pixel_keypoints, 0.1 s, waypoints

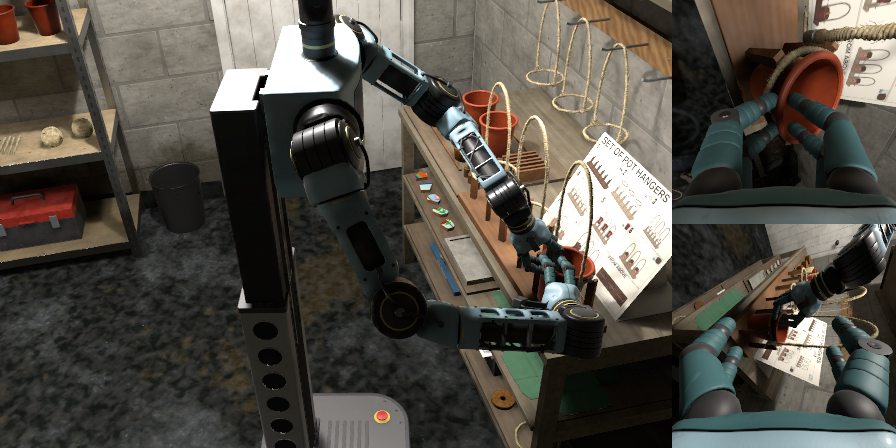R 410 125 1346, 4 -24 97, 13 -96 -24, 100, tips 19 -58 131, 19 58 131, -19 58 131, -19 -58 131. L 479 88 1577, 54 64 54, 83 -49 -26, 7, tips 19 10 132, 19 -13 131, -19 -11 131, -19 12 131. Base. Camera 1931, -7 -81 -59

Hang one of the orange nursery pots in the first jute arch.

R726628500702639501715549499t500500500i500500500m500499500r500501500 L687506500718548498698563501t500511500i500490500m500486500r500511500 B500500500
